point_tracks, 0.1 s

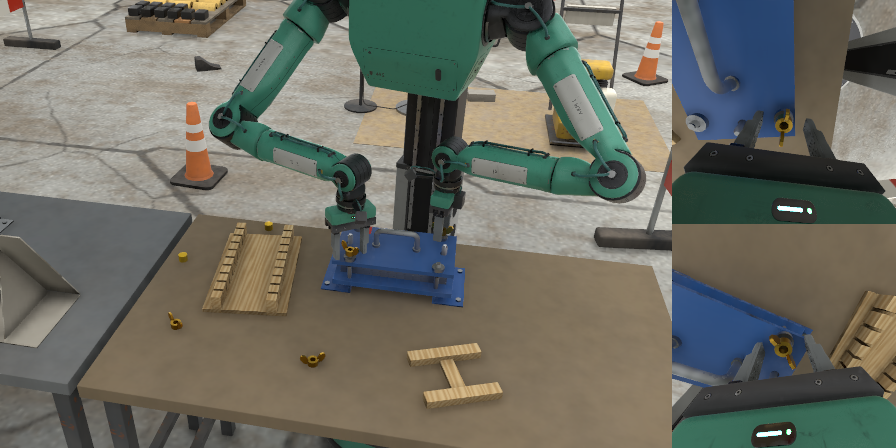R 33 64 1616, -1 86 51, -92 20 -34, 59. L 265 14 1695, -2 84 53, 41 -48 77, 60. Base. Camera 1879, 1 -85 -53
0: (349.7, 206.0, 1.554)
1: (363.8, 246.3, 1.630)
2: (333.5, 253.2, 1.603)
10: (445.7, 186.7, 1.630)
11: (445.2, 220.9, 1.725)
12: (436.0, 236.4, 1.664)
base: (0.000, 0.000, 0.000)

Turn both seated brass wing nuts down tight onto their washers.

0: (349.5, 204.3, 1.552)
1: (363.7, 244.7, 1.628)
2: (333.3, 251.7, 1.601)
10: (446.3, 185.5, 1.630)
11: (445.7, 219.8, 1.726)
12: (436.5, 235.3, 1.664)
